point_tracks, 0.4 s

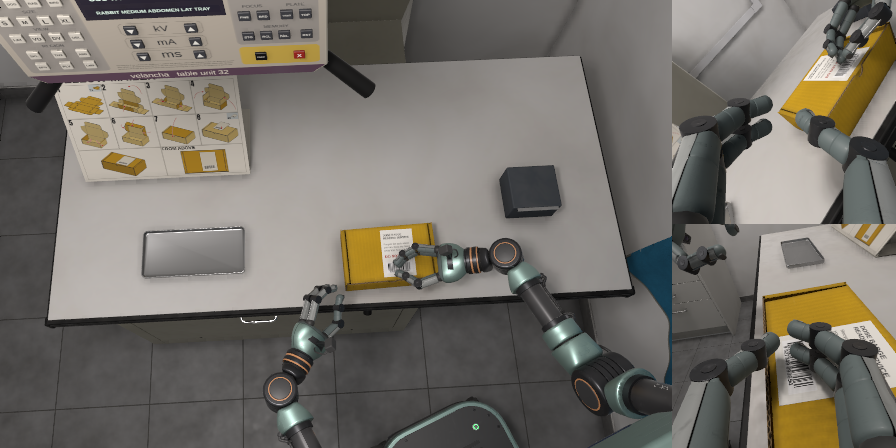R 150 100 1387, -94 13 33, 2 -92 40, 7, tips 0 -12 146, 12 11 146, -12 13 147. L -5 155 1311, 45 -78 44, 58 63 52, 20, tips 0 19 145, 12 -18 146, -12 -18 146. Base. Camera 2234, 1 -33 -94
0: (452.9, 261.3, 1.347)
1: (400.7, 272.5, 1.381)
2: (400.3, 261.3, 1.392)
3: (0.000, -0.012, 0.146)
4: (0.012, 0.011, 0.146)
5: (-0.012, 0.013, 0.147)
10: (306.8, 342.7, 1.258)
11: (337.9, 299.9, 1.322)
12: (327.2, 289.5, 1.301)
13: (0.000, 0.019, 0.145)
14: (0.012, -0.018, 0.146)
15: (-0.012, -0.018, 0.146)
base: (0.000, 0.000, 0.000)

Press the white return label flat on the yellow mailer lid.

0: (442.3, 263.8, 1.356)
1: (390.7, 274.8, 1.390)
2: (390.4, 263.7, 1.401)
5: (-0.012, 0.012, 0.147)
10: (306.6, 342.9, 1.258)
11: (337.8, 300.2, 1.321)
12: (326.9, 289.6, 1.300)
13: (0.000, 0.019, 0.146)
15: (-0.012, -0.017, 0.146)
